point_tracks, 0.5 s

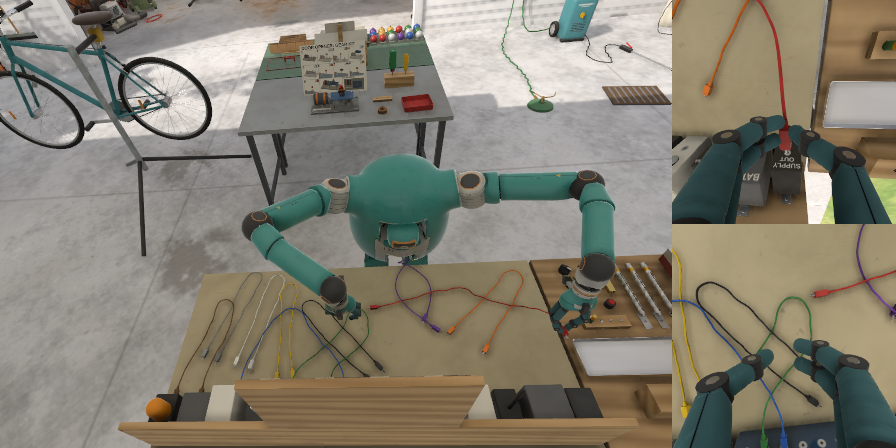R 30 287 1151, 16 48 86, 99 -7 -14, 21, tips 0 -20 146, 12 18 147, -12 19 147. L 659 296 1044, 2 80 60, 100 5 -9, 5, tips 0 13 145, 12 -7 146, -12 -10 147. Base. Camera 2038, -10 -67 -74
0: (338.6, 301.6, 1.048)
1: (337.9, 312.9, 1.154)
2: (350.7, 312.5, 1.148)
3: (0.000, -0.020, 0.146)
4: (0.012, 0.018, 0.147)
5: (-0.012, 0.019, 0.147)
10: (578.5, 297.1, 0.972)
11: (566.8, 325.2, 1.043)
12: (557.8, 324.6, 1.045)
13: (0.000, 0.013, 0.145)
14: (0.012, -0.007, 0.146)
15: (-0.012, -0.010, 0.147)
base: (0.000, 0.000, 0.000)

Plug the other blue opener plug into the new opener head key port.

0: (338.5, 301.6, 1.048)
1: (337.8, 312.9, 1.154)
2: (350.7, 312.5, 1.148)
5: (-0.012, 0.019, 0.146)
10: (579.7, 342.4, 0.963)
11: (565.4, 363.8, 1.044)
12: (558.2, 363.2, 1.046)
13: (0.000, -0.007, 0.135)
14: (0.012, 0.006, 0.139)
15: (-0.012, 0.007, 0.139)
